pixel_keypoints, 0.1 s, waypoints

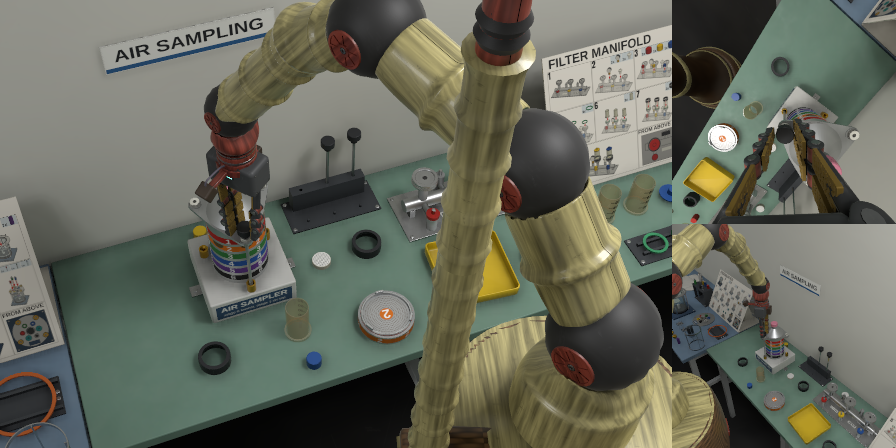R -157 2 1587, -1 62 78, -86 -41 32, 30. Base. Camera 1500, 1 -62 -78

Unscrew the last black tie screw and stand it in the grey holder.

R404433500418508501400494499 B500500500
